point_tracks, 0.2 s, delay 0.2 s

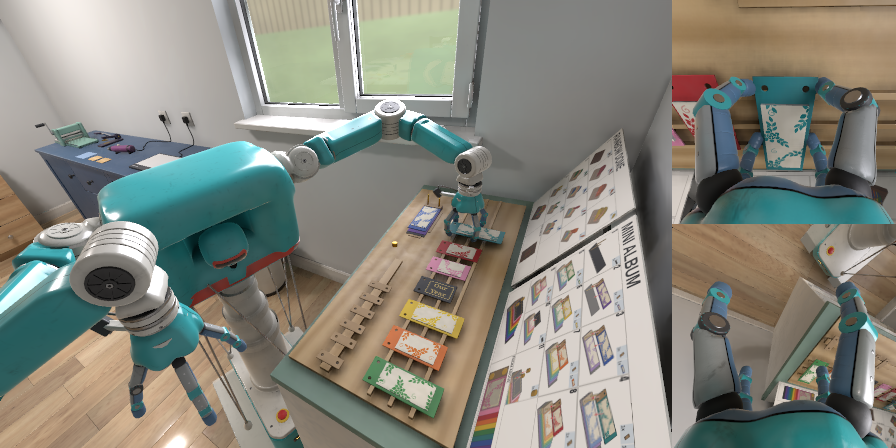R -205 216 452, 12 82 56, 79 -41 45, 126, tips 0 -73 123, 72 0 123, 0 72 123, -72 0 123. L 382 15 939, 12 83 55, -19 -52 83, 82, tips 0 49 124, 47 0 123, 0 -47 123, -48 0 123. Base. Camera 611, -13 -82 -56
0: (156.0, 319.3, 0.385)
1: (137.4, 408.6, 0.419)
2: (239.5, 344.3, 0.485)
3: (0.000, -0.073, 0.123)
4: (0.072, 0.000, 0.123)
5: (0.000, 0.072, 0.123)
6: (-0.072, 0.000, 0.123)
10: (468.0, 192.6, 0.873)
11: (454.8, 219.3, 0.982)
12: (473.1, 237.8, 0.897)
13: (0.000, 0.049, 0.124)
14: (0.047, 0.000, 0.123)
15: (0.000, -0.047, 0.123)
16: (-0.048, 0.000, 0.123)
base: (0.000, 0.000, 0.000)

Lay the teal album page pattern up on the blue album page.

0: (155.8, 319.2, 0.385)
1: (137.2, 408.5, 0.420)
2: (239.3, 344.2, 0.485)
10: (466.1, 182.0, 0.862)
11: (456.9, 210.4, 0.966)
12: (467.0, 226.9, 0.893)
13: (0.000, 0.046, 0.124)
14: (0.041, 0.000, 0.123)
15: (0.000, -0.040, 0.123)
16: (-0.042, 0.000, 0.123)
